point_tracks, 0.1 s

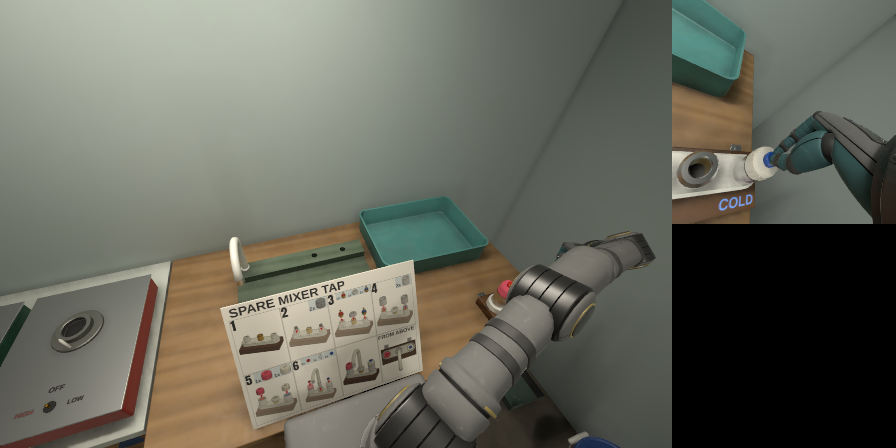R 604 119 767, -1 73 68, 35 -64 69, 0, tips 13 34 105, 14 45 106, 6 36 63. Base. Camera 761, 0 -73 -68
0: (584.0, 236.0, 0.685)
1: (557.7, 269.6, 0.760)
2: (556.3, 264.1, 0.773)
3: (0.013, 0.034, 0.105)
4: (0.014, 0.045, 0.106)
5: (0.006, 0.036, 0.063)
base: (0.000, 0.000, 0.000)

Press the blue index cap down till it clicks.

0: (584.0, 236.0, 0.685)
1: (557.7, 269.7, 0.760)
2: (556.3, 264.1, 0.774)
3: (0.013, 0.039, 0.103)
4: (0.014, 0.039, 0.104)
5: (0.005, 0.036, 0.062)
